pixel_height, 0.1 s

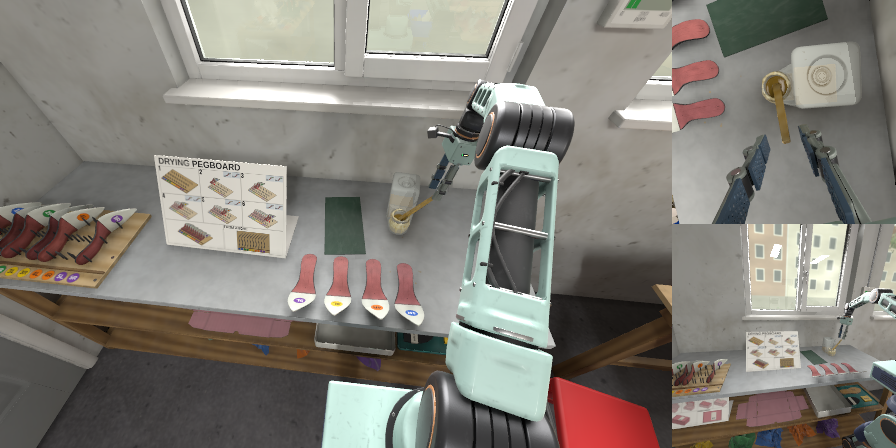R 313 569 646, -15 99 -2, 4 3 100, 44. Base. Head 6 49. Camera 762, 0 75 66, 100 0 0

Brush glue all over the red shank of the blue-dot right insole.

R434191176500502500492 B500500500 E499500
